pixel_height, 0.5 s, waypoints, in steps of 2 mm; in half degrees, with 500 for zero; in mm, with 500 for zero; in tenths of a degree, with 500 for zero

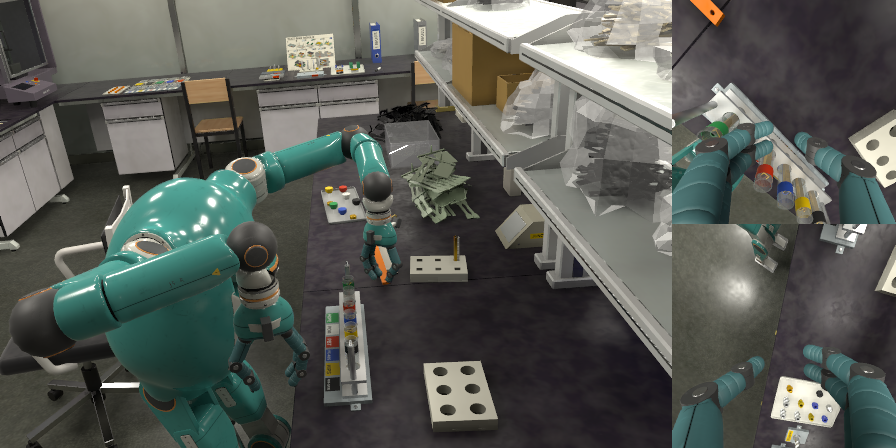R -150 602 747, 0 100 0, 96 0 27, 42, tips 0 -30 146, 12 29 146, -12 29 147. L 56 737 1285, 0 100 -3, 73 -2 -68, 23, tips 0 20 145, 12 -19 146, -12 -19 146. Base. Camera 1702, -3 42 91, 100 8 0

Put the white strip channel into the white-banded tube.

R272377550500500500499t500501500i500500500m500500500 L403257483498428499501t500499500i500500500m500500500 B500500500
